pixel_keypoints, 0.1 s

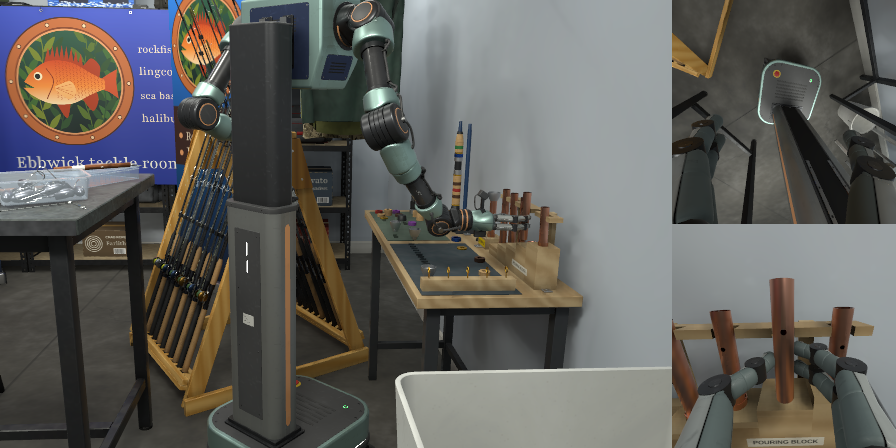R 510 -9 1585, 100 1 7, 6 19 -98, 15, tips 0 -16 145, 12 16 146, -12 16 146. L -197 -65 1985, 8 100 2, 85 -6 -53, 126, tips 0 75 145, 12 -74 147, -12 -74 147. Base. Camera 496, 1 -97 -22

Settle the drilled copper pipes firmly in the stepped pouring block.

R640493500682493496684494505t500528485i500477489m500477489 L439418500 B500500500
